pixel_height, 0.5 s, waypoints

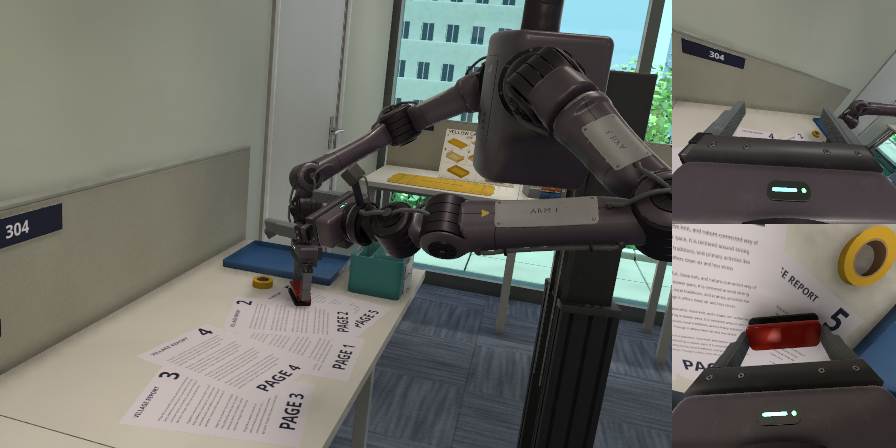R -39 570 1542, 1 100 0, -25 0 97, 99. L -44 253 1058, -76 7 65, 60 -30 74, 110. Base. Camera 602, 2 25 97, 100 -9 0

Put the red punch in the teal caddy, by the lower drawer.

R302262097500500501490 L296209349500500500500 B500500500
